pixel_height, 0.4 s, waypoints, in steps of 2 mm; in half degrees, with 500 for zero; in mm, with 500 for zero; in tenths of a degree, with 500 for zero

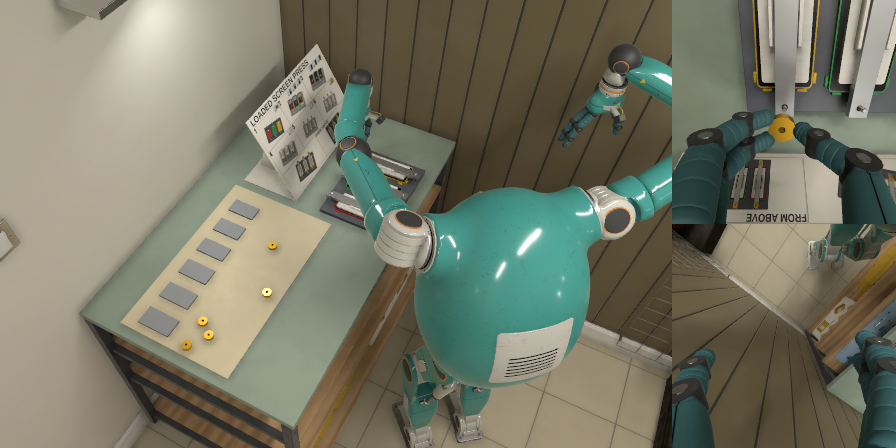R 666 1109 1167, 0 100 0, -97 0 -23, 126, tips 0 -75 146, 12 74 147, -12 74 147. L 76 1367 1408, 1 100 -1, -50 0 -87, 17, tips 0 17 146, 12 -17 147, -12 -16 146. Base. Camera 2262, 0 79 62, 100 0 0

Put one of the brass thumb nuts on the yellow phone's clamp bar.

R590133577500500500500 L357141446501497500486t500492497i500509497m500505498 B500500500
